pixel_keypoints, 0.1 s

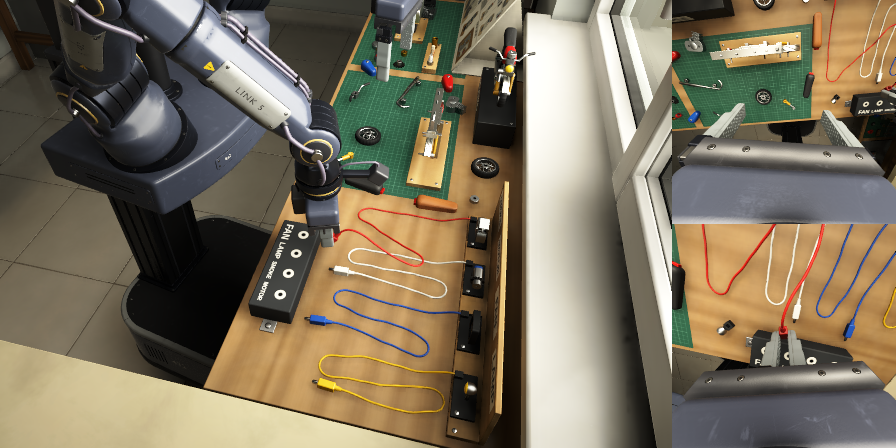R -15 19 871, 6 63 77, 5 77 -63, 11. L 105 -296 932, 0 68 73, -41 67 -62, 110. Base. Camera 1486, 0 -68 -73

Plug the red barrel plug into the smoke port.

R453453484475517480475532488 L564151500544277500569226500 B500500500
